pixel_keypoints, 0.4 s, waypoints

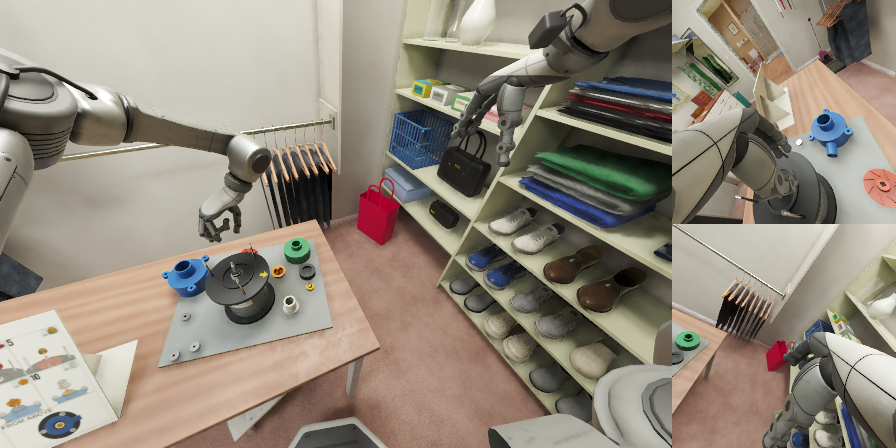R 260 -147 410, 0 74 68, -13 -67 73, 104, tips 9 -10 133, 25 112 135, 7 113 135, -11 113 131. L -307 23 627, -3 76 65, 82 -36 45, 33, tips 15 -26 134, 25 -75 135, 7 -75 135, -11 -43 71. Base. Camera 699, 0 -73 -68

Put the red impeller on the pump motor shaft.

R675260496663403497622361497 L380445632403490612382495628t500500500i500500500m500499500r500500499 B500500500
